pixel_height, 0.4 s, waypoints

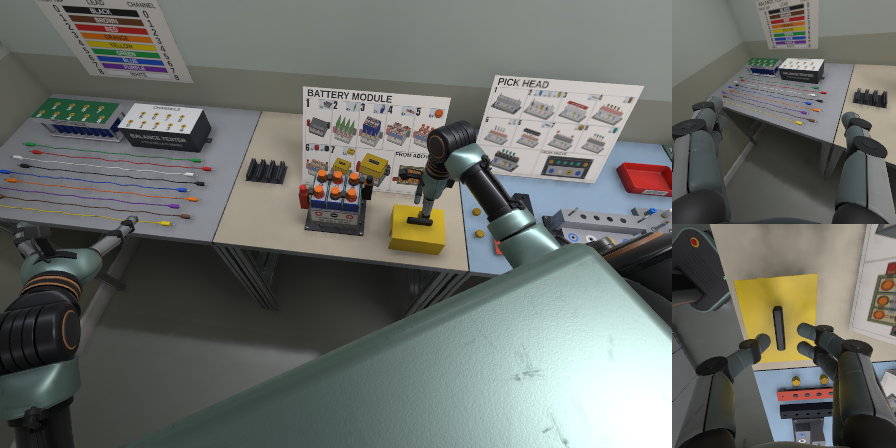R 229 662 450, 0 100 0, 17 0 99, 29, tips 0 -24 146, 12 22 146, -12 22 146. L -446 452 263, -40 37 84, 91 25 32, 126, tips 0 75 145, 12 -74 147, -12 -74 147. Base. Camera 801, 0 86 52, 100 0 0

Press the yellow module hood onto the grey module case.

R424209132500497500499t500501500i500500500m500500500 L080227348500500500500 B500500500
